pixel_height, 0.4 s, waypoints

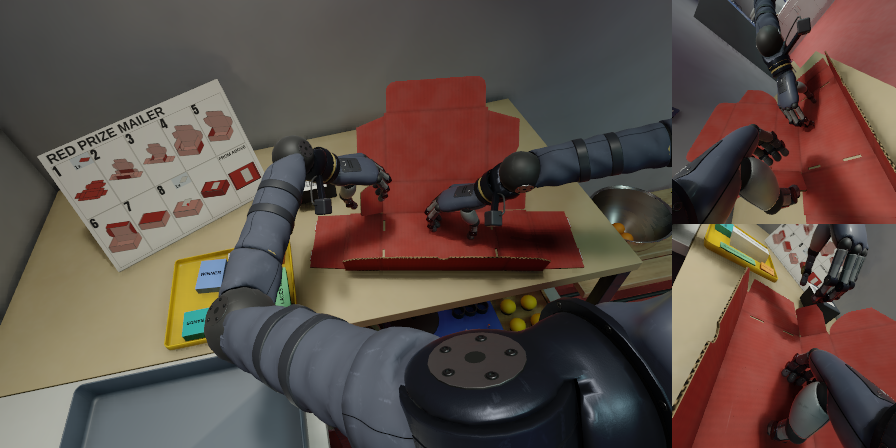R 162 722 587, 0 100 1, -89 -1 46, 62, tips 10 6 124, 19 84 125, 4 81 125, -13 84 122, -28 86 109. L -15 624 611, 6 97 23, -96 12 -25, 43, tips 15 -18 124, 21 -76 125, 4 -76 125, -13 -76 122, -28 -79 109. Base. Camera 739, -10 75 66, 99 13 0

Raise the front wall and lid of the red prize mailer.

R450236000499499499486t505514500i502497500m500500500r501500500l500500500 L360201114499530508510t500505500i500495500m500495500r500494500l501495500 B500500500
